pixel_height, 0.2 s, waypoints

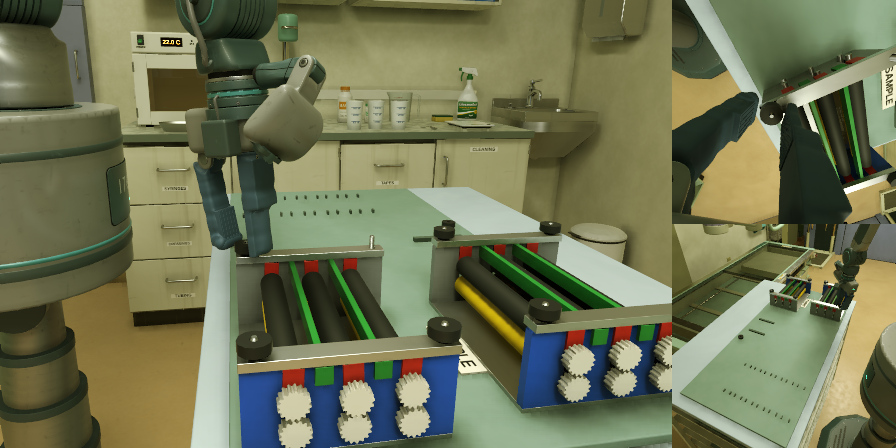R -85 183 546, 10 99 -5, 87 -11 -48, 30. Base. Camera 296, 0 28 96, 100 -1 0

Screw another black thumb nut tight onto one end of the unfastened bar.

R256243111500468499500 B500500500
